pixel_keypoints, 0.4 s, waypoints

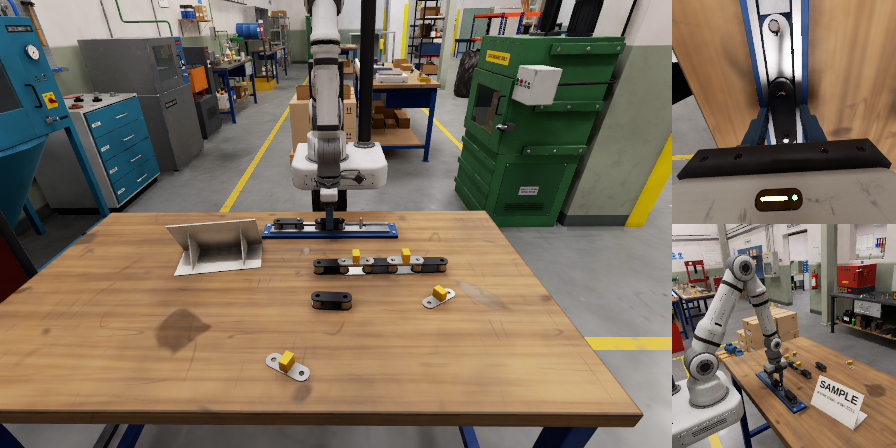R -19 -9 1011, 1 86 51, -1 51 -86, 42. Base. Camera 551, -1 -86 -51

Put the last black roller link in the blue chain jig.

R492426442493475451493493439
